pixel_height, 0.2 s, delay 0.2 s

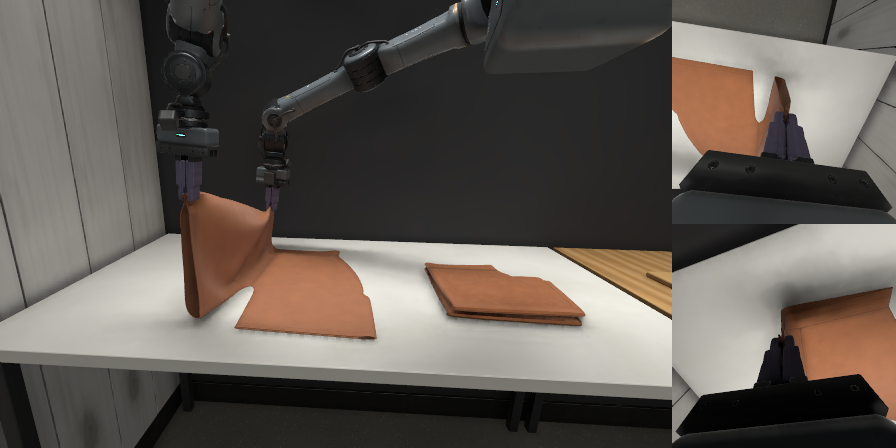R -201 226 1056, -8 100 1, 99 9 -13, 7. L -275 113 631, -9 100 1, -99 -9 12, 6. Base. Camera 380, 1 26 97, 100 -2 0

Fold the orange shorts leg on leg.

R270205155500500500501 L187192268500501500501 B498499500
